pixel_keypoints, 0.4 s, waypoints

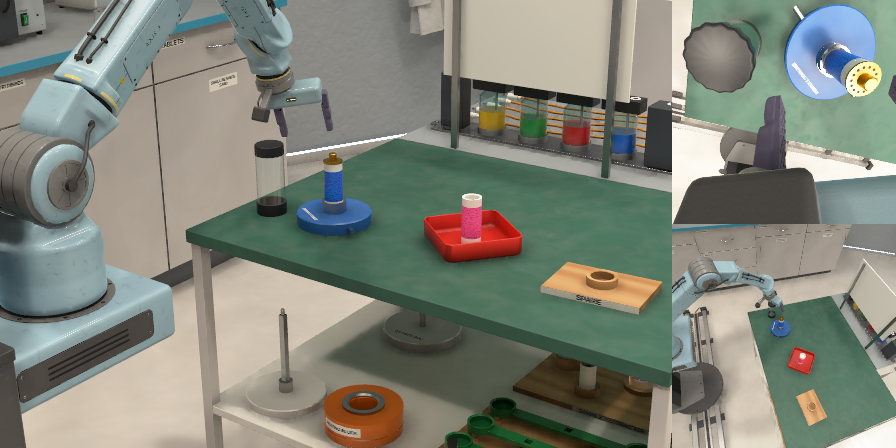R -89 -173 2040, 19 81 56, 98 -12 -15, 72. Base. Camera 762, -2 -93 -37

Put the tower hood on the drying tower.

R417267517400367498447355518 B500500500
